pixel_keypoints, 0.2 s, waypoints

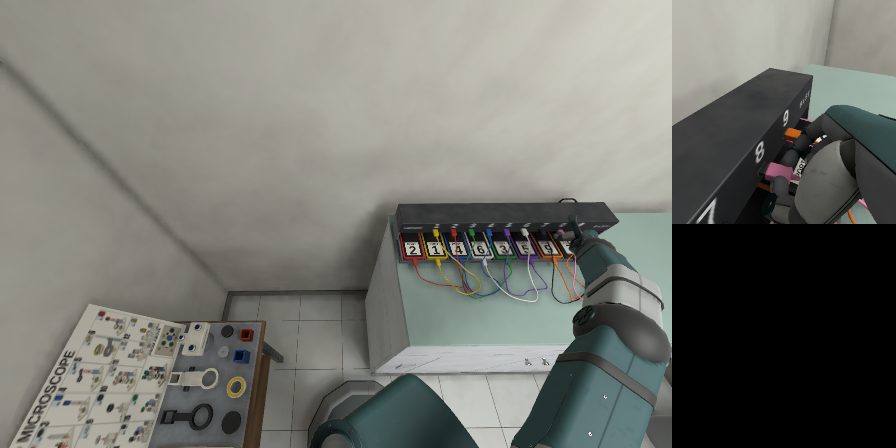R 758 35 848, -6 -6 100, 100 -8 5, 4, tips 18 33 106, 18 60 108, 7 45 62. Base. Head 60 55. Camera 784, 0 -57 -82

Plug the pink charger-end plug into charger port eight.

R760520501720514501724513500t503520488i504481488m500500500 B500500500
